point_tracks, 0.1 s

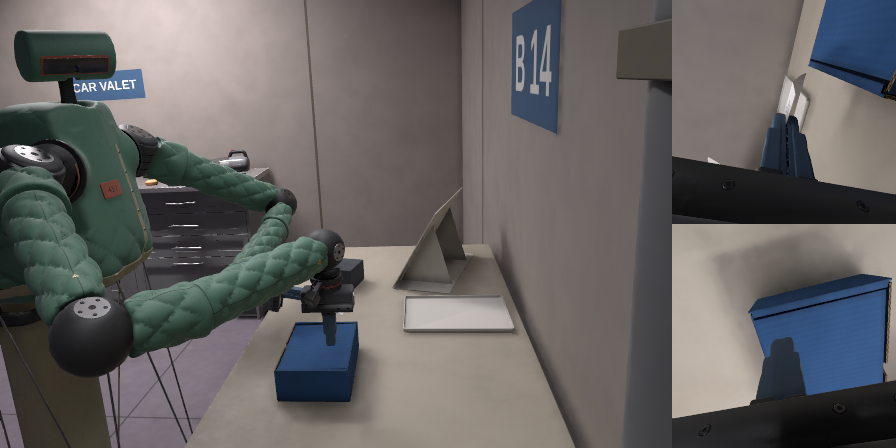R -11 255 1236, 7 96 25, -99 3 14, 0. L -76 193 1515, 98 15 -14, -11 95 28, 0. Base. Camera 1497, -7 -97 -25
0: (326.1, 287.4, 1.206)
1: (334.4, 338.1, 1.235)
2: (325.5, 338.1, 1.238)
10: (264.6, 286.9, 1.532)
11: (306.7, 297.6, 1.518)
12: (307.4, 290.9, 1.512)
base: (0.000, 0.000, 0.000)

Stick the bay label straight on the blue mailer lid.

0: (326.0, 287.4, 1.206)
1: (334.5, 338.2, 1.235)
2: (325.5, 338.2, 1.237)
10: (260.2, 293.3, 1.477)
11: (304.2, 304.1, 1.466)
12: (304.9, 297.1, 1.460)
